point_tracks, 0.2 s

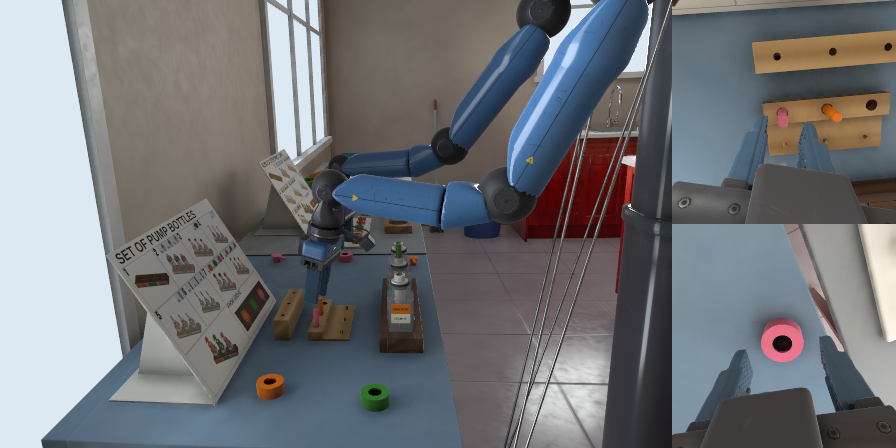R 24 52 1517, 4 97 26, 36 -25 90, 66. L -42 141 1044, -14 93 33, 37 -26 89, 32. Base. Camera 499, -5 -97 -26
0: (341.5, 201.3, 1.486)
1: (337.9, 244.7, 1.478)
2: (347.9, 236.5, 1.556)
10: (322.8, 237.8, 1.005)
11: (319.7, 287.0, 1.067)
12: (309.6, 296.5, 1.021)
base: (0.000, 0.000, 0.000)

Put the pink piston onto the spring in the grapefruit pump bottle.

10: (323.0, 237.7, 1.005)
11: (319.9, 286.9, 1.068)
12: (309.7, 296.4, 1.022)
